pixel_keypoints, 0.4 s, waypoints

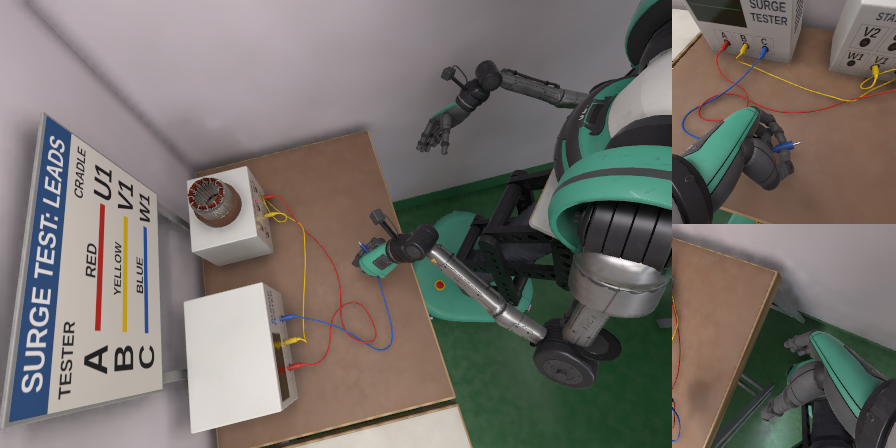R 275 -216 922, -27 94 22, -32 -30 90, 96, tips 15 -12 123, 21 106 124, 4 106 125, -13 107 122, -28 104 102. L 77 68 865, -11 -20 97, 65 -76 -9, 1, tips 17 -34 107, 19 -56 108, 7 -45 63, -10 -42 56, -22 -41 51. Base. Camera 1751, -9 -35 -93

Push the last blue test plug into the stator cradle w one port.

R609323500 L506537531493512519492518520t502484491i503515490m500500500r500499499l501501501 B500500500
